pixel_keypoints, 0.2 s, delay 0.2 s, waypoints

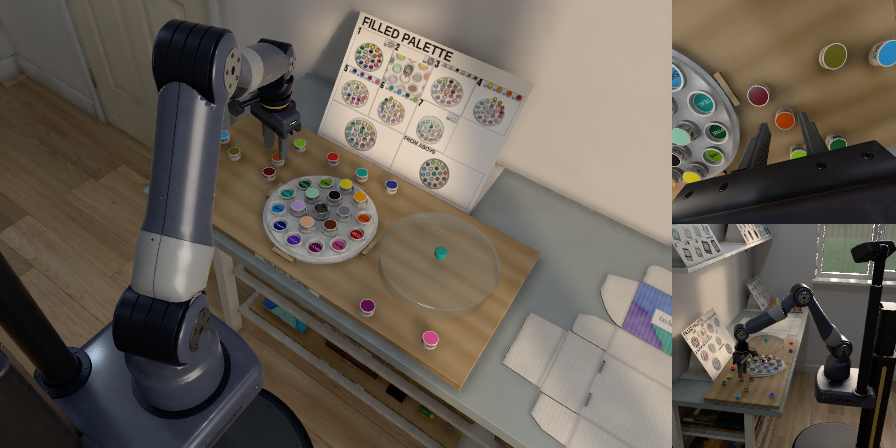R -133 -168 1179, -6 64 76, -69 -58 43, 38. Base. Camera 867, 6 -64 -76

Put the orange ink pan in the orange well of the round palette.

R438330513448404512432384512 B500500500
